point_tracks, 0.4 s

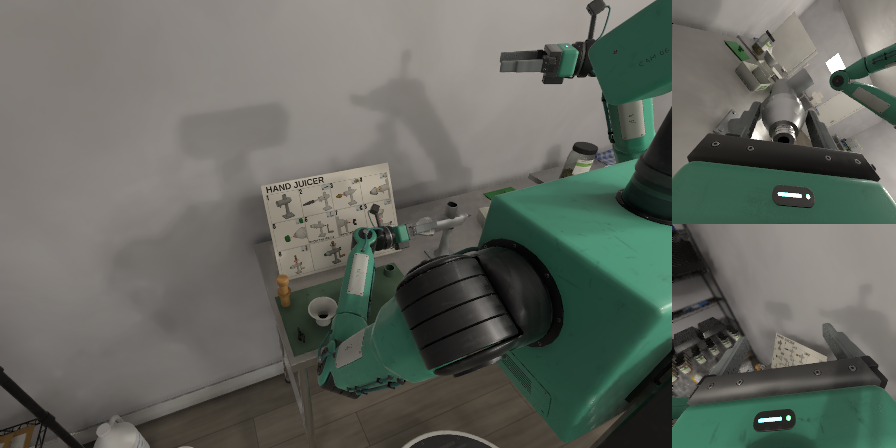R 366 -349 753, -93 -12 35, 36 -52 77, 110. L 274 8 1064, 93 -22 28, 26 -11 -96, 68. Base. Camera 796, -1 -80 -60
0: (570.3, 58.3, 0.711)
1: (505.8, 65.9, 0.703)
2: (504.9, 55.9, 0.804)
10: (390.0, 234.9, 1.030)
11: (432.9, 224.2, 1.022)
12: (418.1, 227.0, 1.106)
base: (0.000, 0.000, 0.000)

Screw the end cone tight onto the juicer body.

0: (570.2, 58.3, 0.711)
1: (505.7, 66.0, 0.703)
2: (504.8, 55.9, 0.803)
10: (390.1, 235.1, 1.030)
11: (427.1, 213.8, 1.039)
12: (423.4, 237.3, 1.089)
